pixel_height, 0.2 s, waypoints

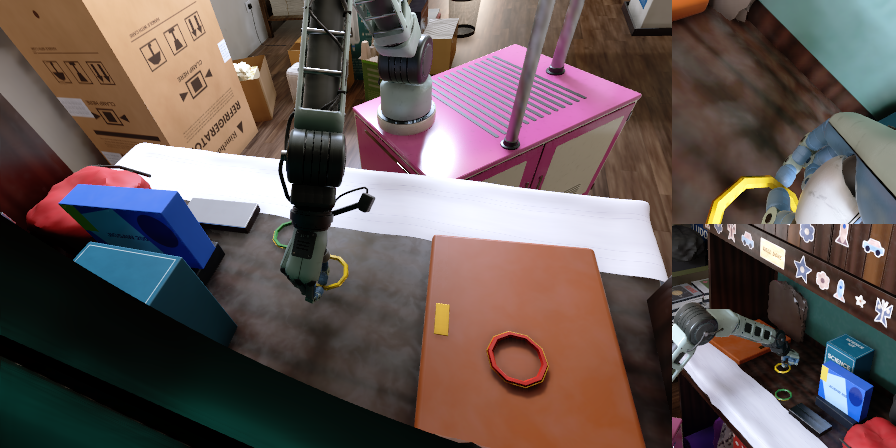R -103 495 307, 0 100 -1, -36 -1 -93, 0, tips 15 30 90, 16 45 92, 5 38 54, -8 35 48, -18 35 44. Camera 526, -11 74 67, 99 15 0

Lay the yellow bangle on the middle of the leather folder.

R340291047499500500500t501504498i501496498m500500500r500499501l501499500
